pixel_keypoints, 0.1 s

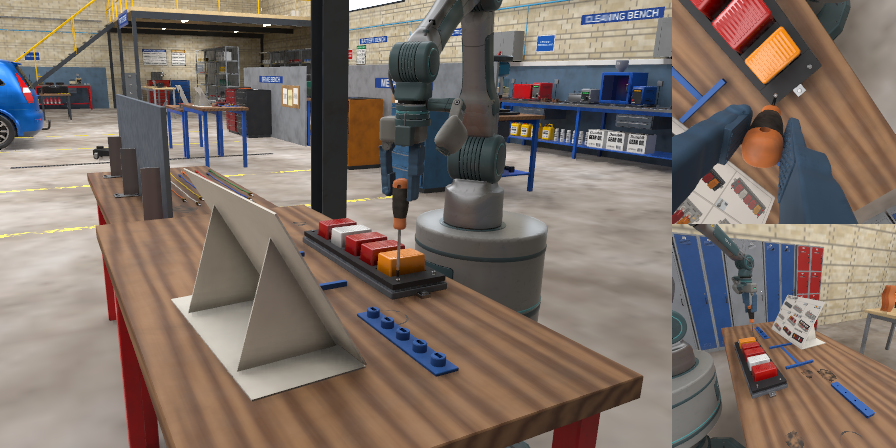R 145 -59 1110, 0 96 27, 87 13 -48, 32. Base. Camera 1301, 1 -97 -25

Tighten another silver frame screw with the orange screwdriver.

R576346499564437491584439507 B500500500
